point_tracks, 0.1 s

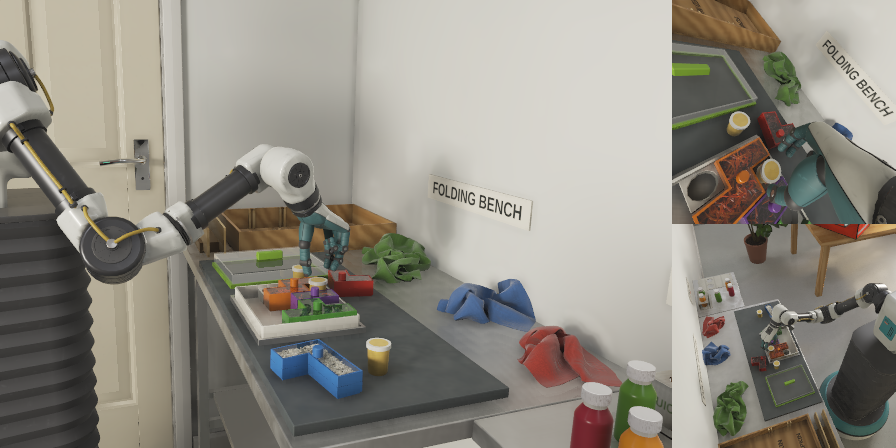R -32 81 1163, -3 98 21, 66 -14 74, 49, tips 15 15 125, 24 79 126, 6 79 126, -10 40 66, -22 39 59. Base. Camera 421, 3 -98 -21
0: (320.3, 204.1, 1.138)
1: (306.3, 268.4, 1.138)
2: (330.5, 261.7, 1.189)
3: (0.015, 0.015, 0.125)
4: (0.024, 0.079, 0.126)
5: (0.006, 0.079, 0.126)
6: (-0.010, 0.040, 0.066)
7: (-0.022, 0.039, 0.059)
base: (0.000, 0.000, 0.000)

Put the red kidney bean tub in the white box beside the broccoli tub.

0: (320.2, 190.6, 1.132)
1: (306.6, 255.3, 1.132)
2: (331.0, 248.8, 1.183)
4: (0.024, 0.080, 0.126)
5: (0.006, 0.079, 0.125)
7: (-0.021, 0.039, 0.060)
